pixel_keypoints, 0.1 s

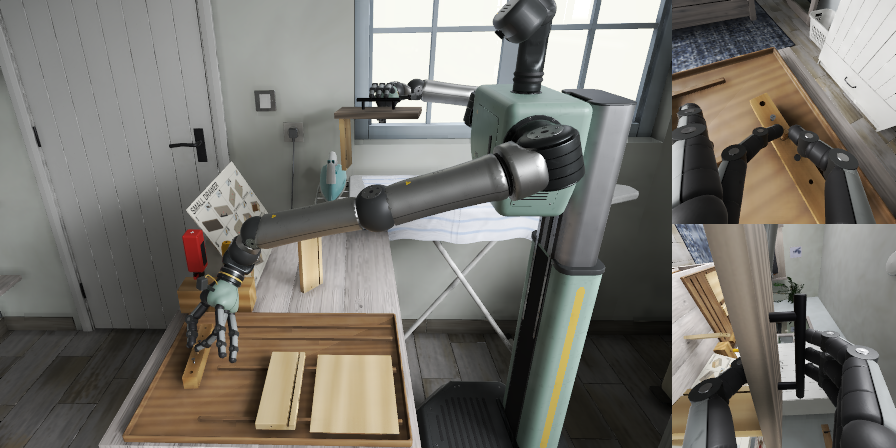R 135 -370 1421, -31 42 -85, -4 -90 -43, 47, tips 0 -35 145, 23 30 146, 0 30 146, -23 30 146. L -308 264 1013, -39 87 -31, -85 -21 49, 4, tips 0 14 145, 23 -93 137, 0 -8 147, -23 -89 139. Base. Camera 725, -2 -91 -42

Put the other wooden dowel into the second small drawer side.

R550311500542334497542308502t500538486i500481495m500481494r500482495 L386601498359671497364676500t500497499i500499499m500504499r500500500 B500500500
